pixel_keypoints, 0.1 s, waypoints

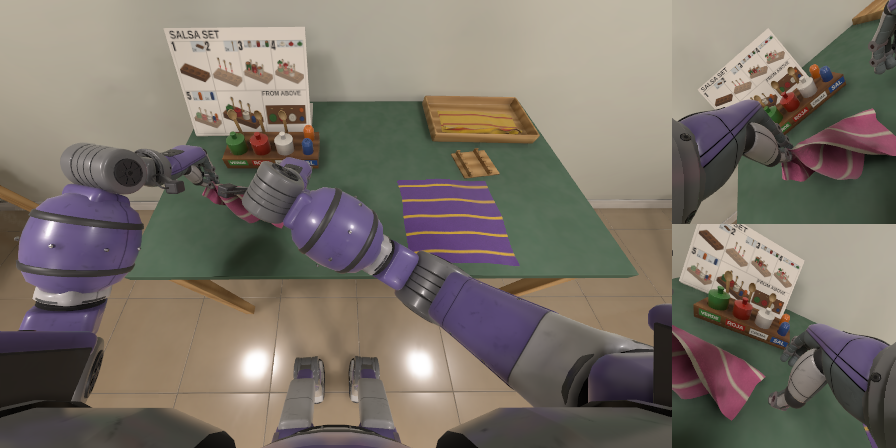R -108 -78 543, -12 34 93, 19 -91 36, 53, tips 15 13 124, 21 81 125, 4 81 125, -13 81 122. L -305 -103 551, 2 37 93, -16 92 -37, 0, tips 14 -41 125, 21 -52 126, 4 -50 125, -12 -47 121. Base. Head 0 60. Camera 551, 0 -50 -87

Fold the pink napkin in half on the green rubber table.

R448408507447472503457430508t500500500i500500500m500500500r500500500 L342385495373442493377428498t505470486i498521490m501509496r500500500 B500500500 E502499
